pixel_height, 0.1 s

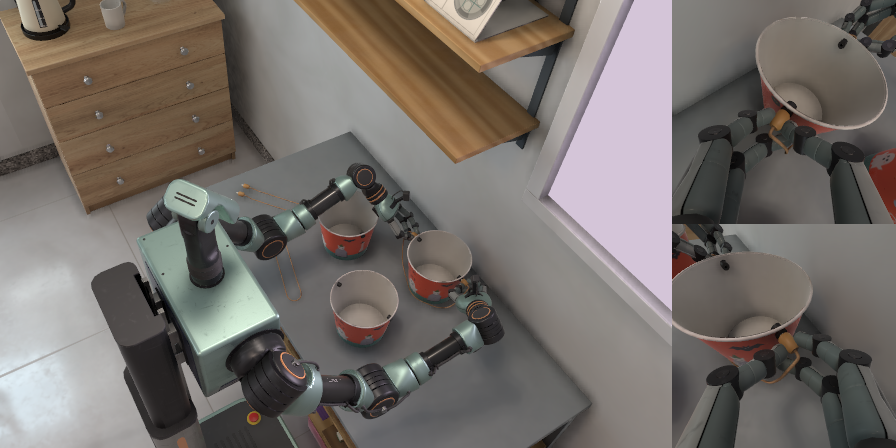R 405 1447 976, -2 55 83, 99 -8 8, 0, tips 0 -4 143, 12 18 148, -12 -2 142. L 274 1444 1147, 65 67 -36, -31 -19 -93, 0, tips 0 5 142, 12 -17 148, -12 1 141. Base. Camera 1576, 3 77 63, 100 -4 0

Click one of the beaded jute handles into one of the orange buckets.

R462286129500500500500t500527482i500469485m500486491 L411235132t500476484i500531485m500511494 B500500500
